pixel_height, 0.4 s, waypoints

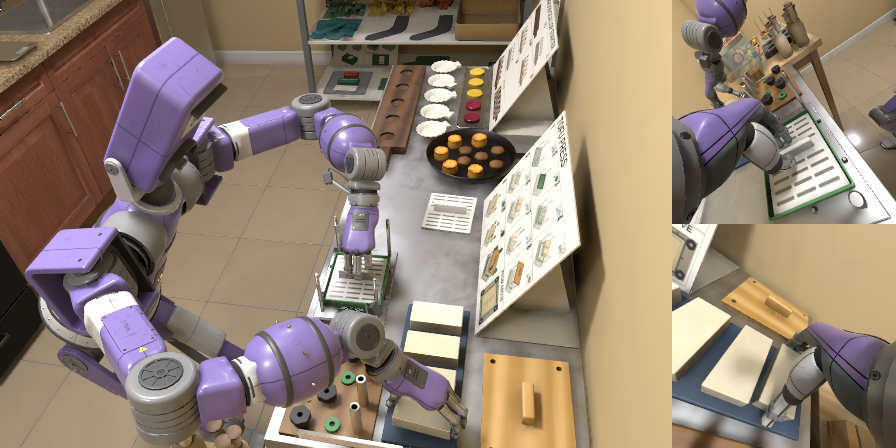R 63 905 545, 0 100 0, 94 0 -33, 96, tips 15 -15 122, 21 106 124, 4 103 125, -12 102 122. L -45 880 878, -2 100 0, 16 1 99, 20, tips 15 -29 125, 24 -64 126, 6 -63 125, -10 -40 62. Base. Camera 936, -7 65 76, 99 10 0

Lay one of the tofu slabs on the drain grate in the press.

R425410031500500500498t500510503i500499500m500497500r500499500 L363224121500481500523t500511500i500488500m500487500r500500504
